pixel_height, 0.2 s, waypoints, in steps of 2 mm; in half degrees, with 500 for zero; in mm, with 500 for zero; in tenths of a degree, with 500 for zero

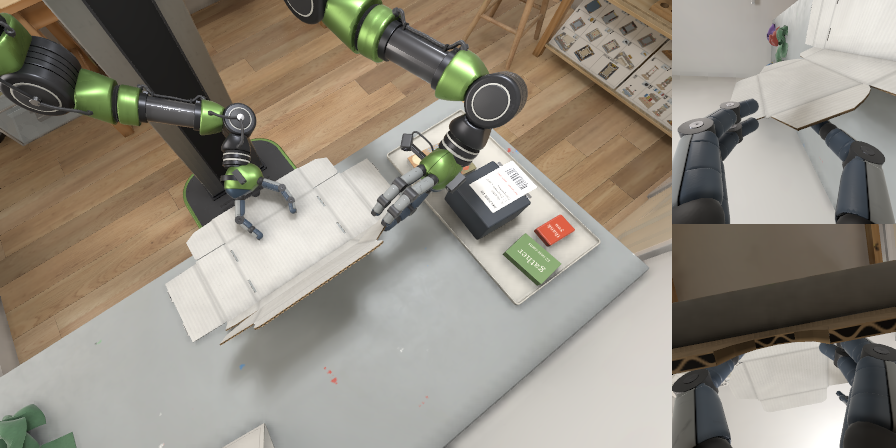R -182 698 300, 59 38 -71, 79 -10 61, 79, tips 0 -49 145, 12 47 146, -12 47 147. L 55 519 222, -74 26 -62, 20 97 16, 55, tips 0 37 146, 12 -36 146, -12 -36 146. Base. Camera 1497, -6 92 38, 100 6 0

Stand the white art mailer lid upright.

R274222395503499500501t500499501i500501500m500501500 L365184498499509503496t500496499i500500500m500500500 B500500500
